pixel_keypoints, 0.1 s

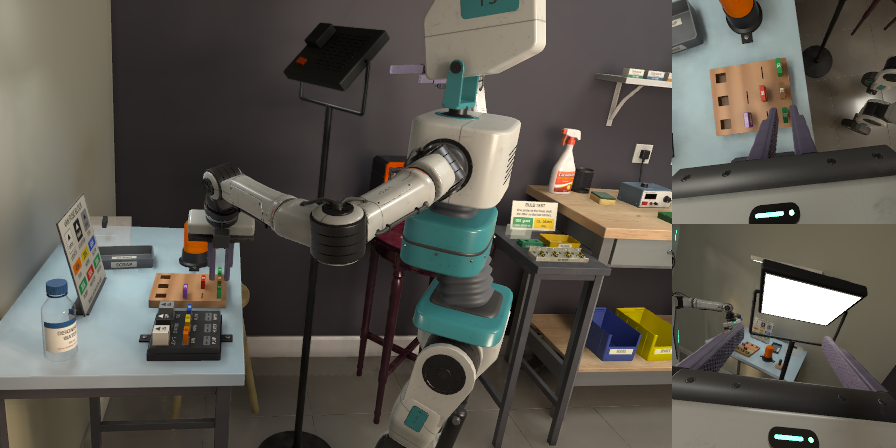R 211 -439 1651, -86 15 -50, -51 -40 76, 128. L -255 108 1235, -17 73 66, 98 4 20, 20. Base. Camera 597, 10 -94 -32

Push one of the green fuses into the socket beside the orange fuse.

R602274500 L385519503393577503374576503 B500500500
